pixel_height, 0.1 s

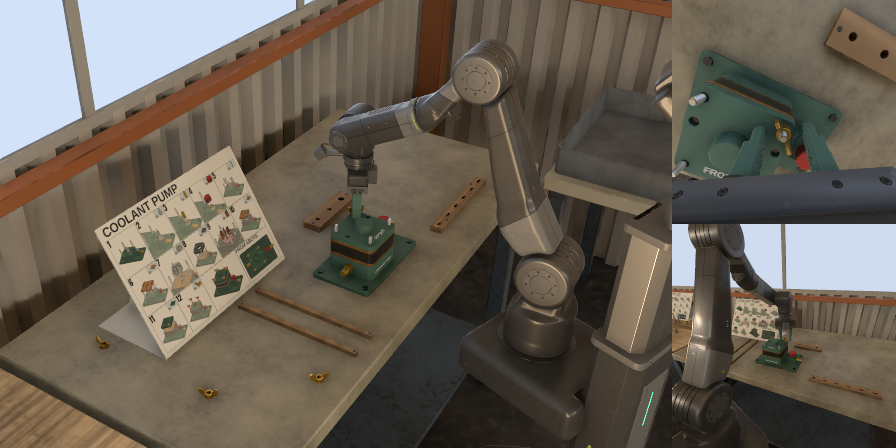R 63 1049 1652, 0 100 0, 2 0 100, 40. Base. Camera 1169, 1 55 83, 100 -1 0

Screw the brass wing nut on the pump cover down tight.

R355207120500500500460
